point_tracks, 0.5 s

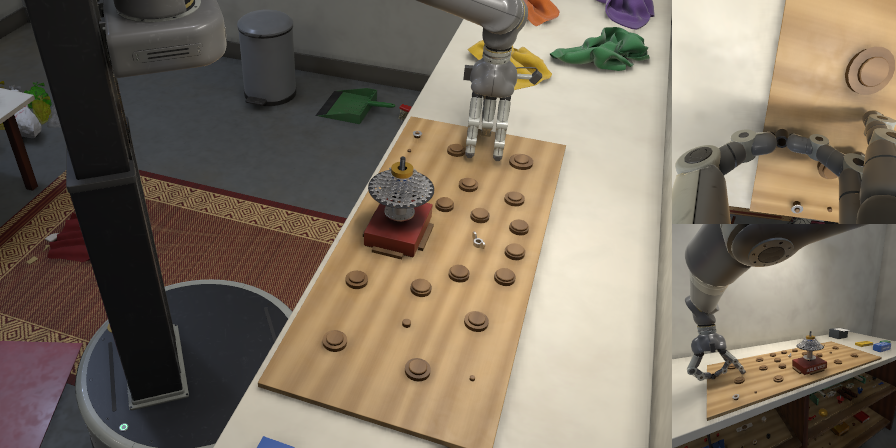R 348 -221 1663, 1 78 63, -20 62 -76, 10, tips 0 -21 157, 30 105 171, 0 13 159, -30 105 171. Base. Camera 924, -1 -77 -64
0: (491.9, 80.5, 1.587)
1: (485.5, 123.9, 1.675)
2: (484.9, 130.7, 1.651)
3: (0.000, -0.021, 0.157)
4: (0.030, 0.105, 0.171)
5: (0.000, 0.013, 0.159)
6: (-0.030, 0.105, 0.171)
base: (0.000, 0.000, 0.000)

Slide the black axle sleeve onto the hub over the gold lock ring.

0: (485.1, 61.9, 1.506)
1: (478.5, 109.7, 1.589)
2: (478.0, 114.2, 1.574)
3: (0.000, -0.017, 0.155)
4: (0.030, 0.100, 0.174)
5: (0.000, 0.006, 0.156)
6: (-0.030, 0.096, 0.176)
